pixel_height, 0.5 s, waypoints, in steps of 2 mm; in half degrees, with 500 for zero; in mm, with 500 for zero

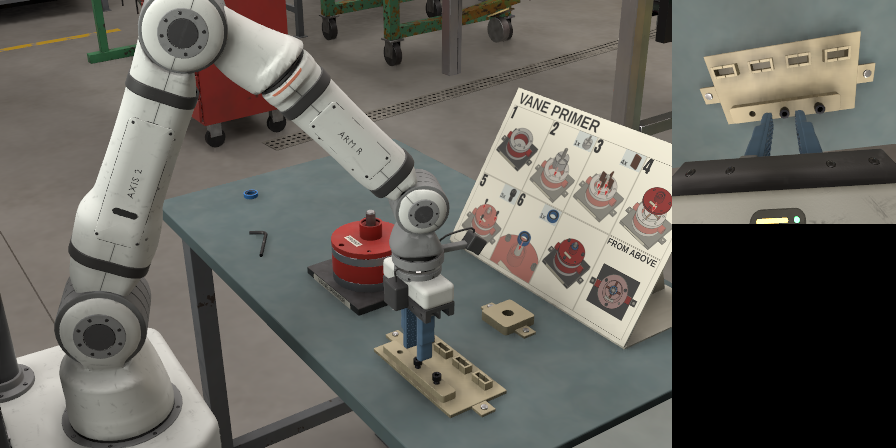R 83 727 1060, -1 100 0, 46 0 -89, 26. Camera 1632, -2 45 89, 100 4 0

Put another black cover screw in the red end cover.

R417355443500500500500
